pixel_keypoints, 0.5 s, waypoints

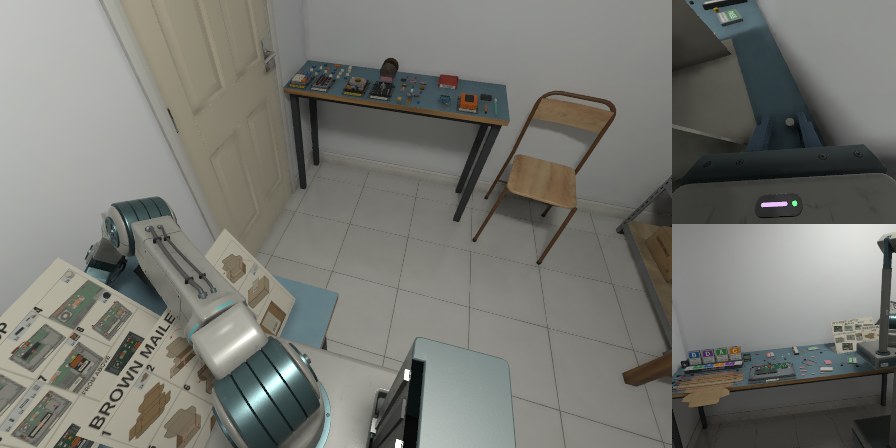R -695 289 802, -42 91 -5, -86 -38 34, 36. Base. Head -74 49. Camera 815, 0 -66 -75

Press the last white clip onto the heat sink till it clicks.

R252604502
